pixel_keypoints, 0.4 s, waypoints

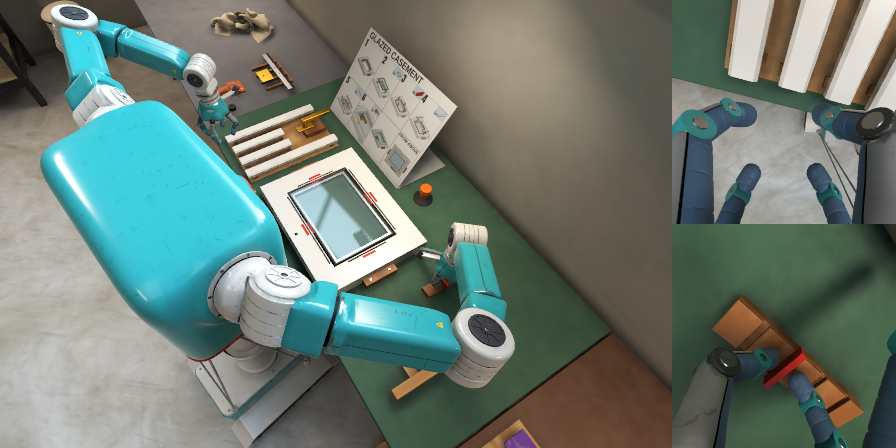R 283 147 1021, 0 53 85, 86 -43 27, 15, tips 0 -14 123, 96 0 109, 0 14 123, -94 0 111. L -353 -282 1192, 0 53 85, 100 -1 0, 58, tips 0 36 123, 35 0 123, 0 -36 123, -35 0 123. Base. Camera 967, 1 -53 -85

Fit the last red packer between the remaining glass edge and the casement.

R618552501602586502610579500t500504500i500500500m500495500r497500497 L374315500395361500373362500t500500501i500500500m500500500r500500500 B500500500
